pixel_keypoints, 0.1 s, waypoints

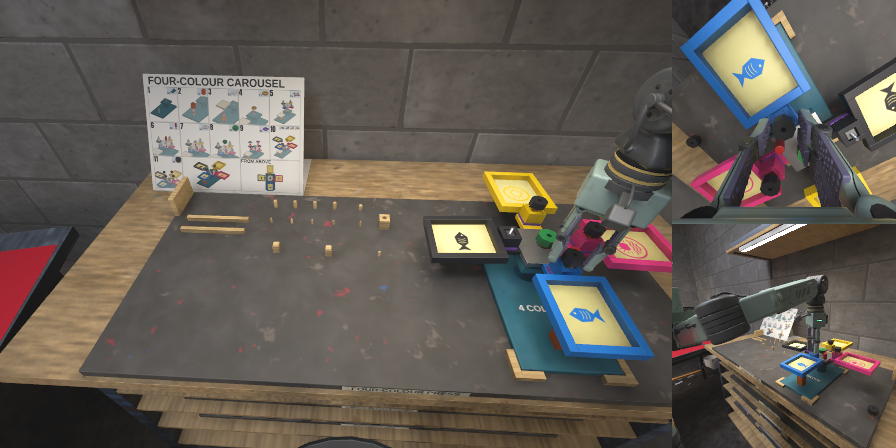R 383 46 521, 0 73 68, -80 -41 44, 35. Base. Camera 553, 0 -73 -68

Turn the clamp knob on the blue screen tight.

R781453499744545515730538482 B500500500
